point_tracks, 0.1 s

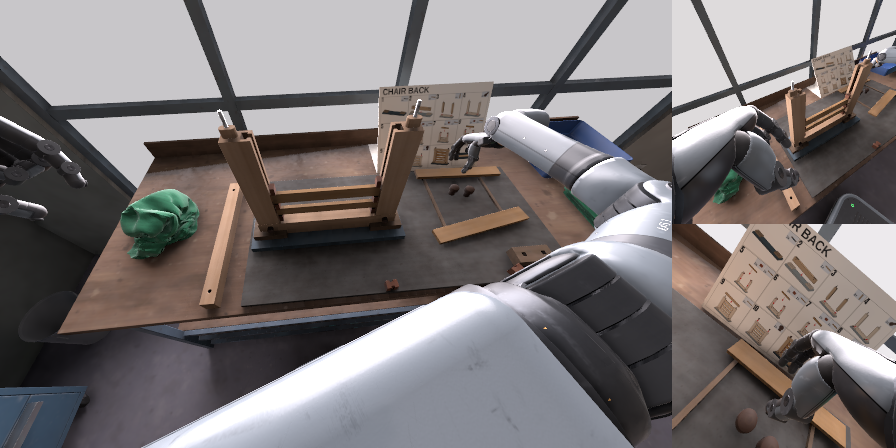R 428 -212 775, -6 60 80, -19 -79 58, 52, tips 17 13 124, 27 81 125, 6 81 125, -13 40 67. L -330 -36 257, 45 61 65, -9 75 -65, 18, tips 17 -22 124, 26 -71 125, 6 -44 75, -13 -40 67. Base. Head -24 55. Camera 632, 0 -57 -82
0: (478.4, 129.3, 0.679)
1: (464.0, 168.4, 0.754)
2: (453.5, 155.4, 0.796)
3: (0.017, 0.013, 0.124)
4: (0.027, 0.081, 0.125)
5: (0.006, 0.081, 0.125)
6: (-0.013, 0.040, 0.067)
10: (-146.9, 86.2, 0.179)
11: (30.5, 203.4, 0.244)
12: (61.5, 181.2, 0.269)
13: (0.017, -0.022, 0.124)
14: (0.026, -0.071, 0.125)
15: (0.006, -0.044, 0.075)
16: (-0.013, -0.040, 0.067)
base: (0.000, 0.000, 0.000)
head: (-0.418, 0.960)

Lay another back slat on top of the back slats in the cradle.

0: (473.3, 131.3, 0.718)
1: (460.1, 167.7, 0.797)
2: (452.1, 154.5, 0.837)
3: (0.017, 0.012, 0.124)
4: (0.027, 0.082, 0.125)
10: (-146.4, 86.4, 0.179)
11: (30.2, 203.6, 0.244)
12: (61.7, 181.1, 0.269)
